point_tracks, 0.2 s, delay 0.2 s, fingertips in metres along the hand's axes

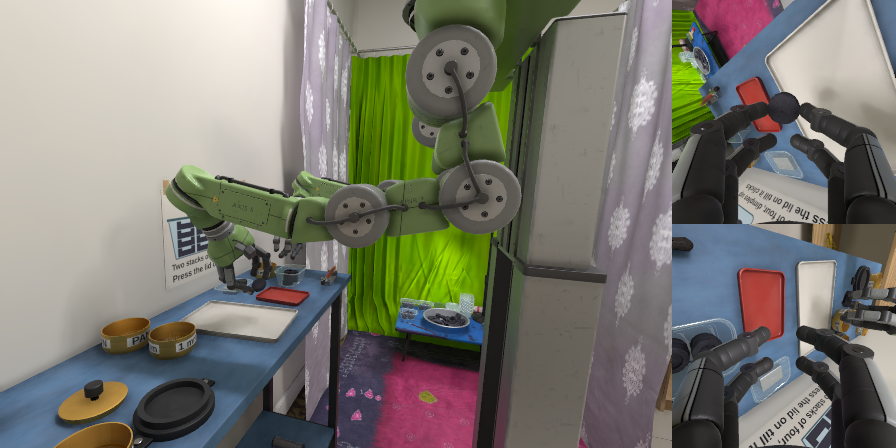R -148 79 922, -20 83 -52, -18 -55 -81, 25, tips 19 -21 147, 18 20 147, -18 20 147, -18 -20 147. L -192 128 728, 26 75 61, -62 61 -49, 29, tips 18 22 147, 18 -23 147, -18 -15 145, -18 15 145. Base. Camera 338, 3 -99 -15
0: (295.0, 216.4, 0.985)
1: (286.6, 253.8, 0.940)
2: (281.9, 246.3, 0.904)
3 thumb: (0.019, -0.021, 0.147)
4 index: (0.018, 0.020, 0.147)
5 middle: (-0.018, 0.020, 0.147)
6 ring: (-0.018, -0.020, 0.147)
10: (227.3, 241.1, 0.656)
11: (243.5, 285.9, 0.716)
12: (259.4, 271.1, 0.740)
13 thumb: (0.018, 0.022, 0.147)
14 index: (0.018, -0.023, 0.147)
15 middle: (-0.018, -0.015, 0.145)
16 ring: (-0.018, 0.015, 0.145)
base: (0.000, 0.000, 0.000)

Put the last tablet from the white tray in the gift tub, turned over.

0: (296.5, 222.8, 0.980)
1: (282.4, 251.8, 0.895)
2: (279.7, 238.8, 0.871)
3 thumb: (0.019, -0.020, 0.147)
10: (222.7, 245.7, 0.652)
11: (251.7, 271.1, 0.747)
12: (258.4, 257.9, 0.757)
13 thumb: (0.018, 0.017, 0.146)
14 index: (0.018, -0.016, 0.145)
